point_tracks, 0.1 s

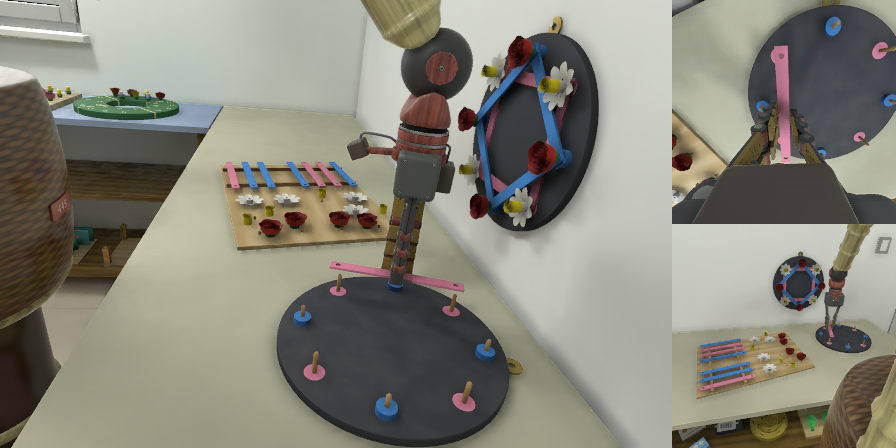R 90 63 607, -10 90 42, -17 40 -90, 17. Base. Camera 1161, 10 -90 -42
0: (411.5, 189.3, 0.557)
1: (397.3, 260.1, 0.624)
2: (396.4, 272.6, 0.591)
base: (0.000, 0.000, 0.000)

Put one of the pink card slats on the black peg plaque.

0: (412.0, 190.4, 0.559)
1: (397.7, 261.6, 0.624)
2: (396.9, 272.5, 0.595)
